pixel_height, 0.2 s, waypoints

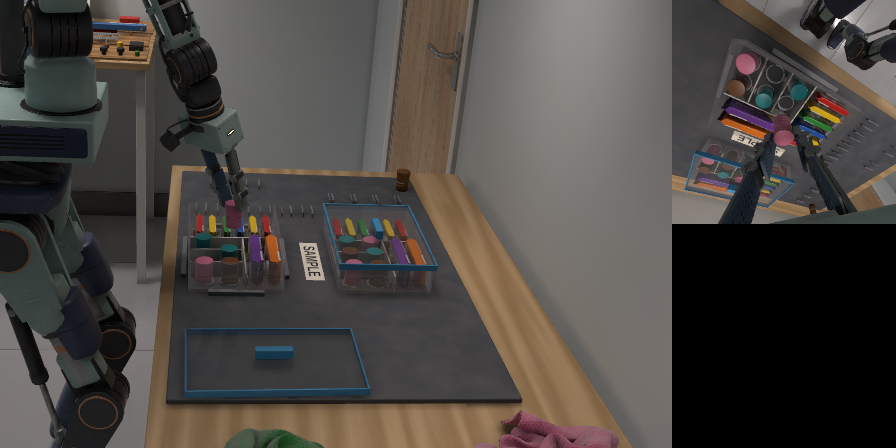R -137 678 1617, 26 94 22, -78 6 62, 30. Base. Camera 822, 3 41 91, 100 -8 0

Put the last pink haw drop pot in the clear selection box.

R226197140501497500497 B500500500
